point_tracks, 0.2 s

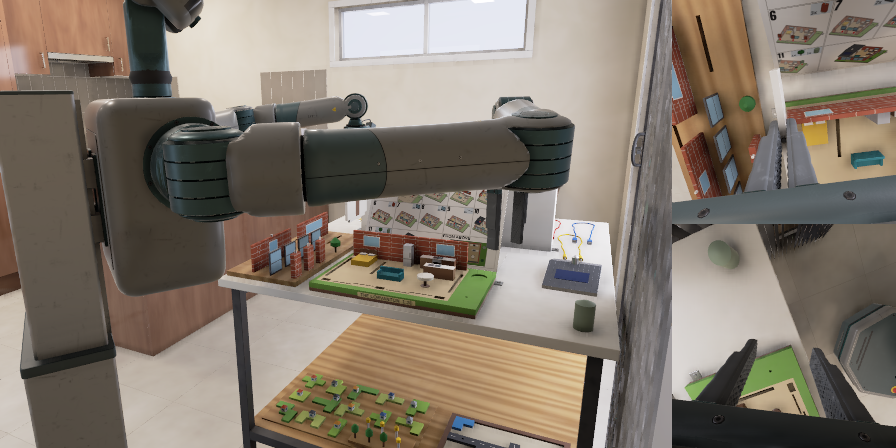R 356 35 1049, 2 97 24, -84 15 -53, 66. L 61 -89 1494, 2 97 25, 90 10 -44, 7. Base. Camera 478, -2 -97 -25
0: (507.8, 183.1, 1.020)
1: (517.1, 236.3, 1.072)
2: (490.4, 243.0, 1.027)
10: (354.9, 153.3, 1.464)
11: (359.4, 193.8, 1.488)
12: (351.2, 193.1, 1.500)
base: (0.000, 0.000, 0.000)

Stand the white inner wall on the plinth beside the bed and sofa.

0: (507.9, 183.1, 1.020)
1: (517.2, 236.2, 1.072)
2: (490.5, 242.9, 1.026)
10: (365.0, 153.8, 1.395)
11: (368.4, 196.2, 1.420)
12: (361.9, 195.7, 1.429)
